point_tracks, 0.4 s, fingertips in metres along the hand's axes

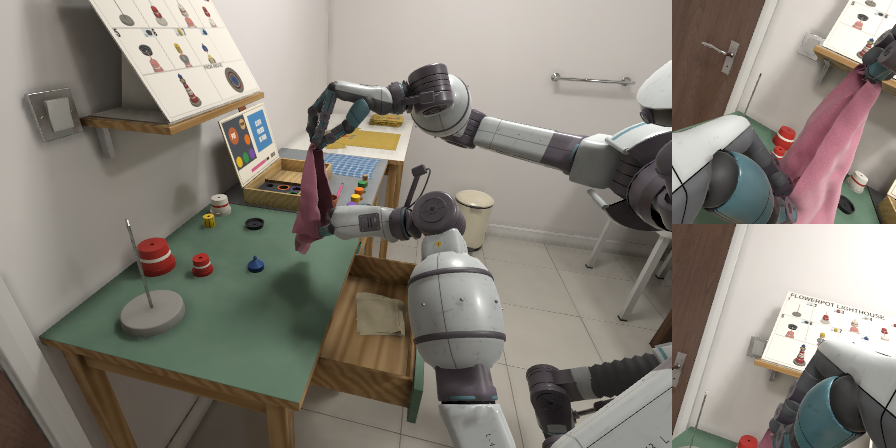R -37 -181 743, -65 74 18, -76 -64 -10, 0, tips 18 46 154, 30 57 153, 5 64 155. L -5 -2 810, -39 8 92, 91 -10 39, 0, tips 21 -48 155, 30 -65 156, 6 -62 154. Base. Camera 1359, 3 -87 -49
0: (355.0, 89.5, 0.722)
1: (320.9, 139.2, 0.744)
2: (313.6, 132.8, 0.742)
3 thumb: (0.018, 0.046, 0.154)
4 index: (0.030, 0.057, 0.153)
5 middle: (0.005, 0.064, 0.155)
10: (355.9, 217.2, 0.699)
11: (336.7, 221.6, 0.814)
12: (328.6, 222.5, 0.806)
13 thumb: (0.021, -0.048, 0.155)
14 index: (0.030, -0.065, 0.156)
15 middle: (0.006, -0.062, 0.154)
base: (0.000, 0.000, 0.000)

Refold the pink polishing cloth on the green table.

0: (352.5, 88.7, 0.726)
1: (319.6, 138.7, 0.751)
2: (312.2, 132.5, 0.750)
3 thumb: (0.023, 0.063, 0.149)
4 index: (0.029, 0.053, 0.151)
5 middle: (0.006, 0.060, 0.152)
10: (347.9, 212.6, 0.686)
11: (331.7, 220.5, 0.801)
12: (323.2, 221.1, 0.794)
13 thumb: (0.023, -0.066, 0.149)
14 index: (0.029, -0.052, 0.151)
15 middle: (0.006, -0.060, 0.152)
